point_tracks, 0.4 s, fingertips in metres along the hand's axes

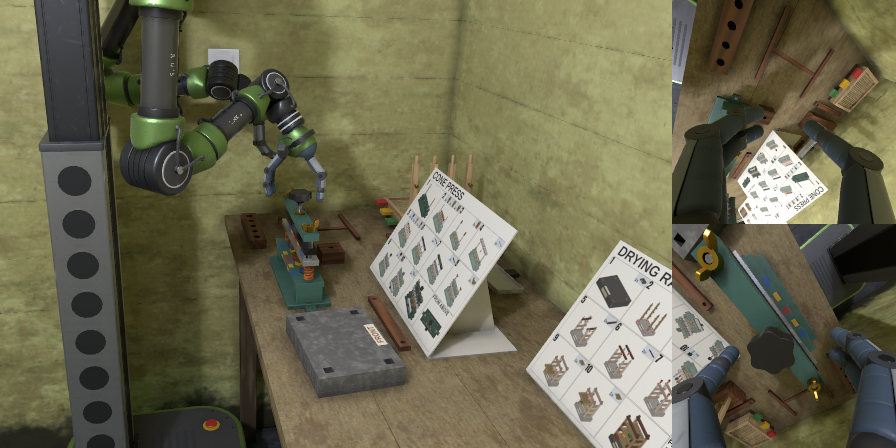R -94 -73 1503, -6 93 36, -96 -15 23, 101, tips 0 -60 145, 12 58 147, -12 58 146. L -143 -200 1726, 37 84 39, 71 -53 46, 44, tips 0 31 145, 12 -30 147, -12 -30 146. Base. Camera 700, 5 -93 -36
0: (295.9, 139.7, 1.460)
1: (319.2, 194.8, 1.489)
2: (269.2, 187.5, 1.517)
3 thumb: (0.000, -0.060, 0.145)
4 index: (0.012, 0.058, 0.147)
5 middle: (-0.012, 0.058, 0.146)
10: (261.3, 105.0, 1.679)
11: (289.5, 141.0, 1.741)
12: (271.3, 152.6, 1.712)
13 thumb: (0.000, 0.031, 0.145)
14 index: (0.012, -0.030, 0.147)
15 middle: (-0.012, -0.030, 0.146)
base: (0.000, 0.000, 0.000)

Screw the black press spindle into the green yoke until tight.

0: (292.9, 139.2, 1.462)
1: (316.6, 194.2, 1.490)
2: (266.6, 187.3, 1.519)
3 thumb: (0.000, -0.059, 0.145)
10: (261.2, 105.0, 1.679)
11: (289.5, 141.0, 1.741)
12: (271.2, 152.6, 1.712)
14 index: (0.012, -0.029, 0.147)
